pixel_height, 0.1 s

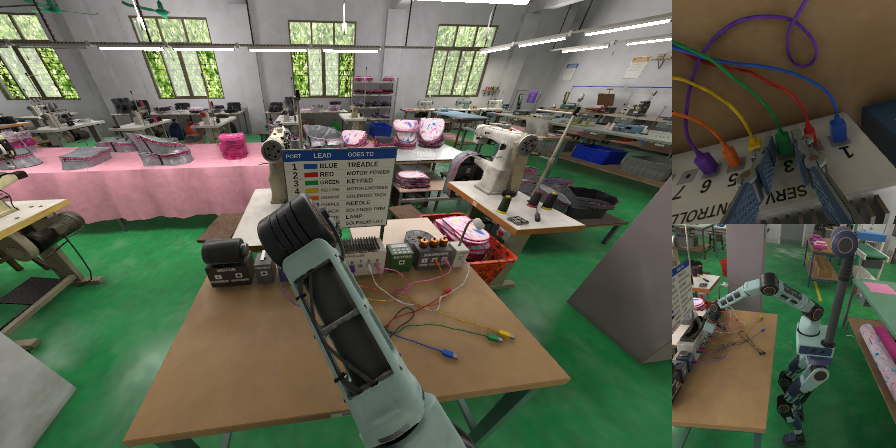R -37 643 672, -4 94 34, -99 0 -12, 24. Base. Head -6 32. Camera 722, 0 53 85, 100 0 0

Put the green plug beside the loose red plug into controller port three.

R326269079500500500508 B500500500 E500499
